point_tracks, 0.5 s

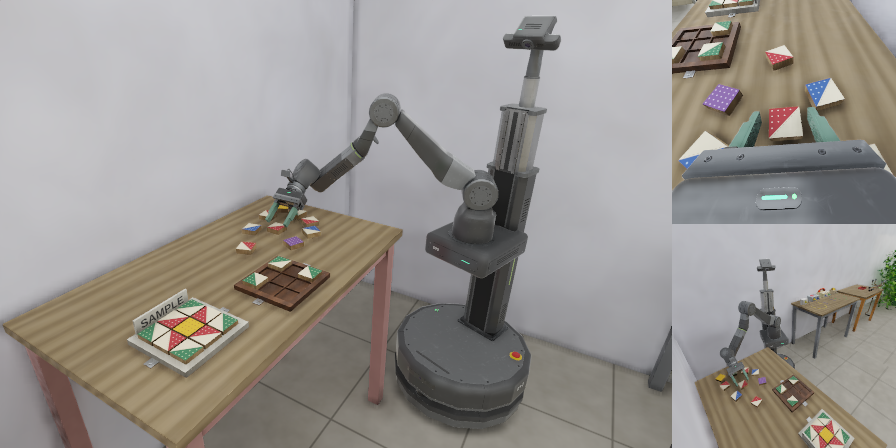R -204 -11 1481, -42 82 -39, -86 -22 46, 67. Base. Camera 666, 1 -90 -43
0: (292.4, 192.5, 1.528)
1: (286.6, 222.5, 1.461)
2: (266.8, 217.1, 1.501)
base: (0.000, 0.000, 0.000)

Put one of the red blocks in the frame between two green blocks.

0: (292.1, 195.7, 1.531)
1: (280.1, 223.9, 1.477)
2: (272.8, 221.9, 1.491)
